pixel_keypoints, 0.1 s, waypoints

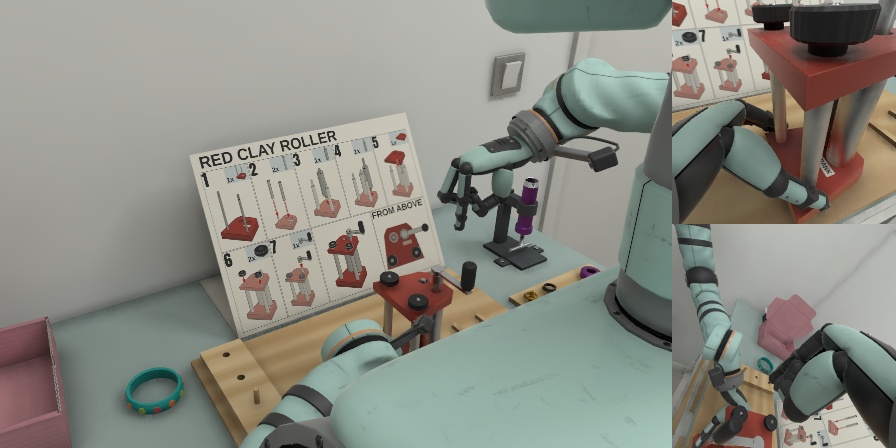R 148 -2 704, -30 90 32, -93 -21 -30, 0, tips 18 37 67, 15 39 104, 5 37 62. L 88 191 860, 58 49 65, 51 40 -76, 80, tips 17 8 104, 20 -83 106, 6 -86 107. Base. Camera 614, 0 -88 -48

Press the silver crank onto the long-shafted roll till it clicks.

R664317480632468481617462481t499500500i500501501m500500500 L514649500582728499539667502t498501500i500497499m500498499 B500500500
